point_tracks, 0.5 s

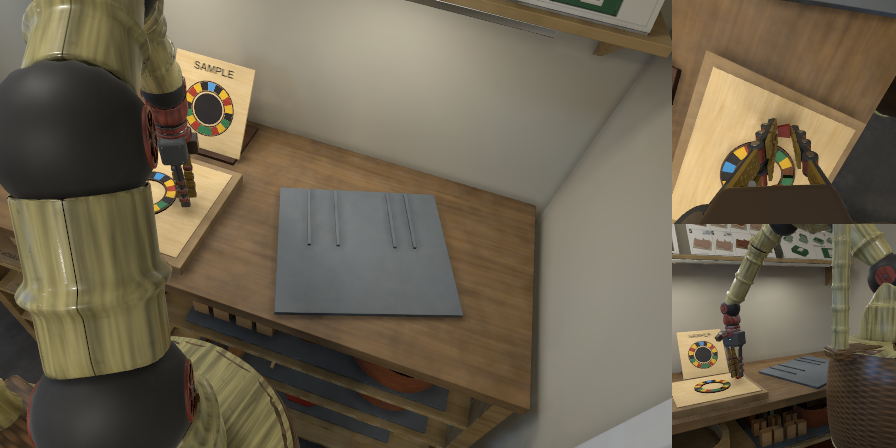R -351 -67 1063, -9 70 71, 17 71 -68, 21. Base. Camera 1768, 11 -63 -76
0: (175.9, 152.6, 0.978)
1: (184.8, 188.2, 1.077)
2: (183.8, 200.1, 1.049)
base: (0.000, 0.000, 0.000)

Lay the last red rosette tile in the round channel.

0: (131.6, 157.2, 0.963)
1: (143.7, 194.4, 1.059)
2: (142.6, 204.9, 1.035)
